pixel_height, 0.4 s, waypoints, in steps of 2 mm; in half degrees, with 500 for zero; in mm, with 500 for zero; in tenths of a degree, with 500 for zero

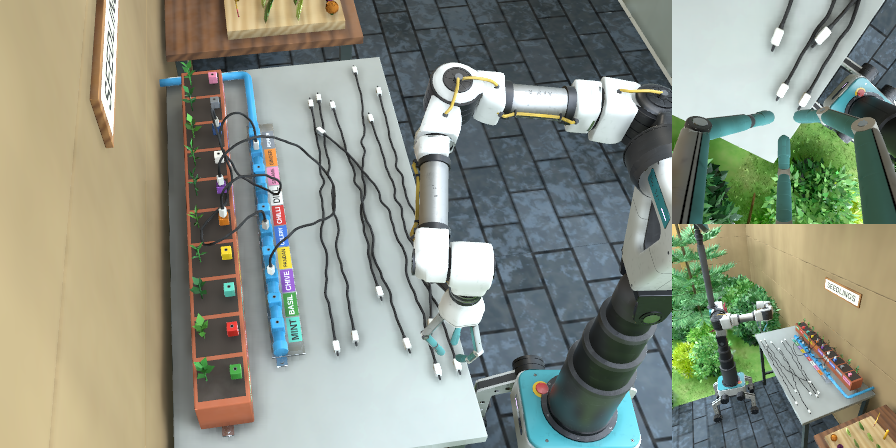R 234 1372 768, 0 100 0, 99 0 16, 27, tips 0 -20 200, 17 10 200, -17 10 200. Base. Camera 2294, 0 78 62, 100 0 0

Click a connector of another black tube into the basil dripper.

R444357435500500500499t500500501i500501500m500500500 B500500500
